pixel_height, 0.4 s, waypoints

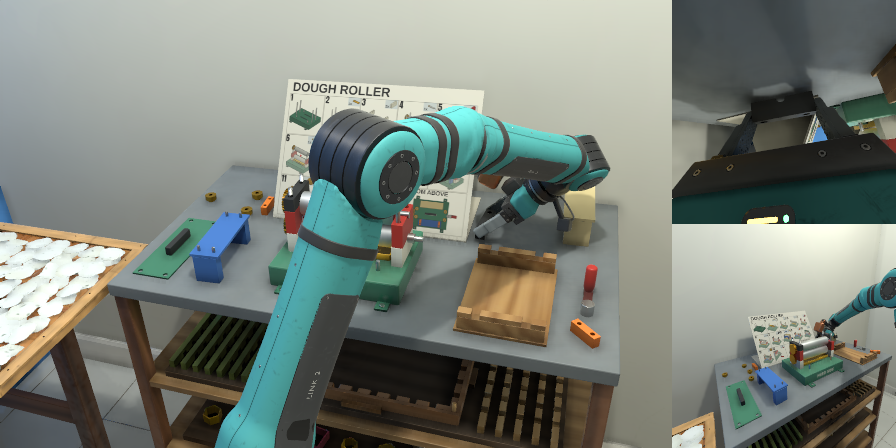R 268 708 1199, -65 69 33, -44 1 -90, 79. Base. Camera 737, -3 50 86, 100 5 0

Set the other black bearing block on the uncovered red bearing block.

R480178153500496500489
